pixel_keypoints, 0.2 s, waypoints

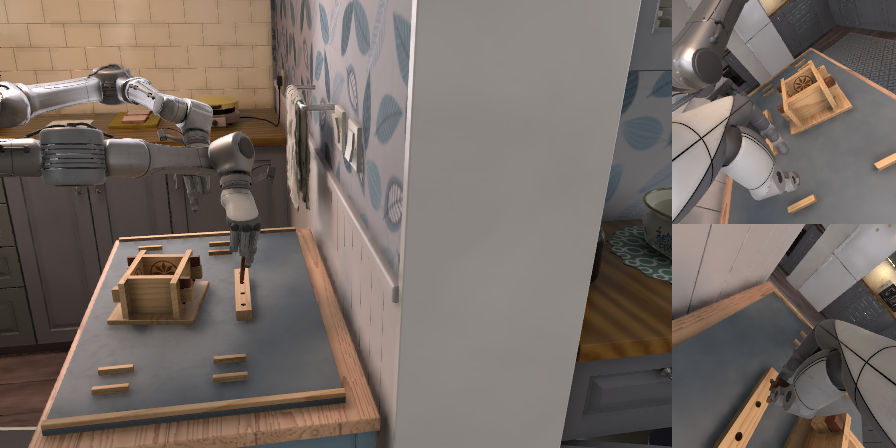R -189 75 1251, -8 94 33, 32 34 -88, 0, tips 17 38 134, 17 60 135, 7 47 74, -11 43 65. L -350 -49 1462, 2 96 27, -22 -26 94, 14, tips 15 -29 134, 16 -71 136, 7 -47 80, -11 -43 71. Base. Camera 1467, 0 -93 -37

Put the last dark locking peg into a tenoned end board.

R409440487406520486410525487t504530487i506472485m500500497r500501497 L355397499359465502359471497t500500500i500500500m500500500r500500500 B500500500
